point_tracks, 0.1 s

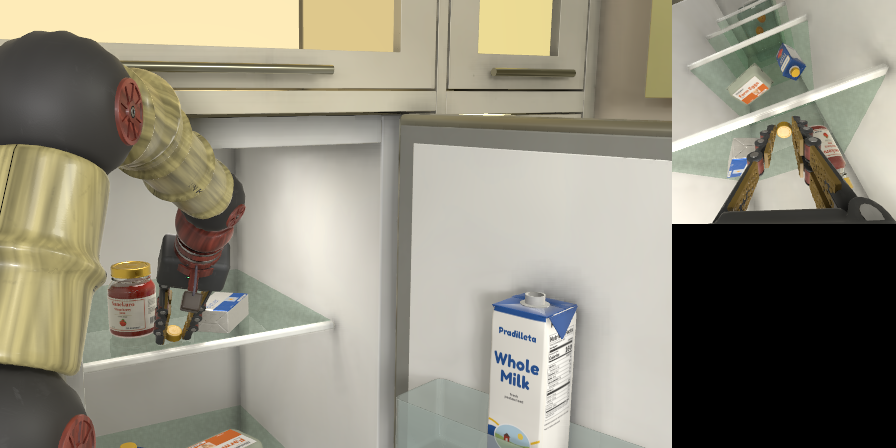R -242 154 1109, -31 67 67, -94 -15 -29, 26. Camera 1817, 0 -98 -18
0: (188.8, 275.6, 1.028)
1: (189.8, 326.9, 1.116)
2: (159.2, 323.7, 1.102)

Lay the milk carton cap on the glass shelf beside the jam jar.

0: (188.8, 277.5, 1.029)
1: (195.8, 329.3, 1.119)
2: (153.0, 324.9, 1.100)
